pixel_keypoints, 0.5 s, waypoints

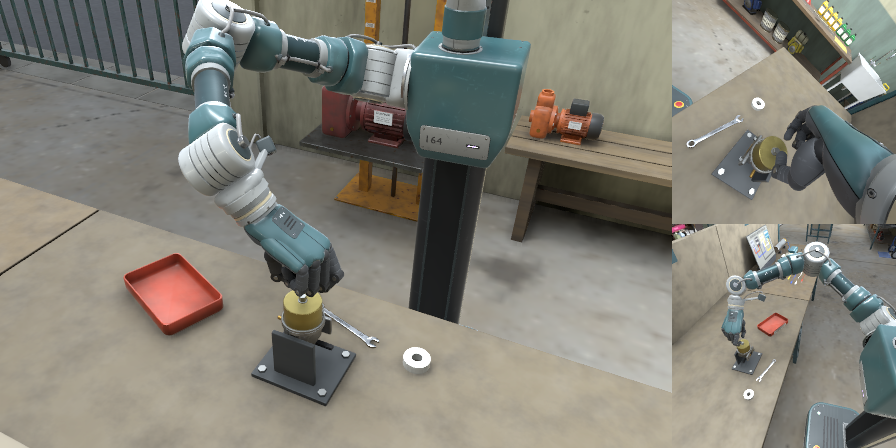R -45 92 800, -1 82 57, 95 19 -26, 10, tips 18 29 106, 18 64 108, 6 44 74, -10 40 66, -21 39 59. Camera 686, 1 -83 -56

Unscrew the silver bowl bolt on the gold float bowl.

R464519523456615522478624520t500500500i500500500m500500500r499500500l499500500
